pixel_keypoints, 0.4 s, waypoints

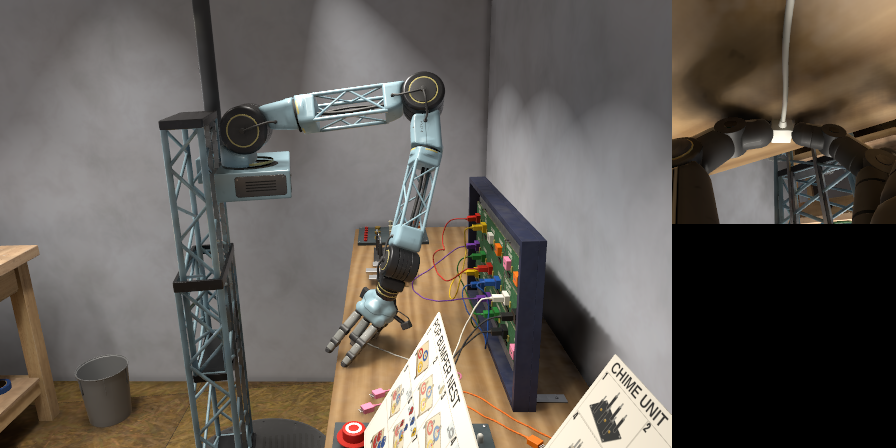R 74 333 1516, -33 83 46, -62 17 -76, 16, tips 0 -22 158, 30 118 162, 0 17 159, -30 112 167. Base. Camera 753, -5 -96 -28

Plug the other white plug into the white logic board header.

R541623499528669495523674503t500510495i500491506m500485493r500495503 B500500500
